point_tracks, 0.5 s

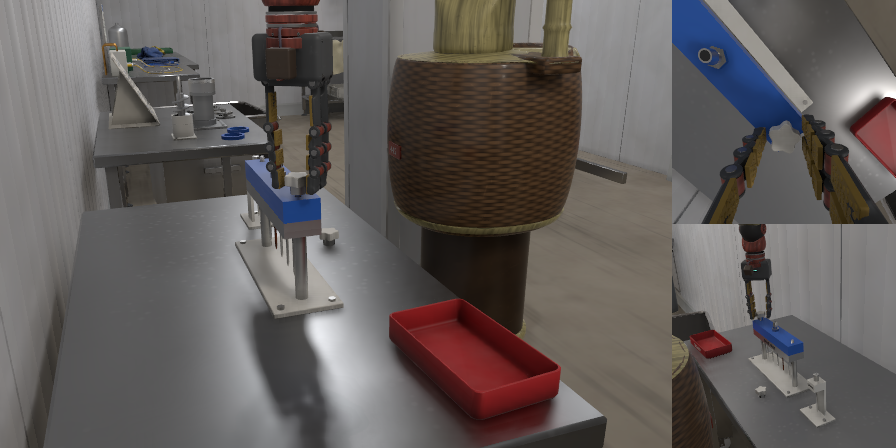R -52 -66 824, 1 95 32, 94 10 -32, 42. Camera 389, -2 -95 -32
0: (292.8, 80.5, 0.785)
1: (274.9, 171.2, 0.833)
2: (317.7, 174.5, 0.814)

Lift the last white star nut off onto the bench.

0: (292.7, 80.5, 0.786)
1: (294.3, 167.4, 0.853)
2: (298.2, 178.5, 0.796)
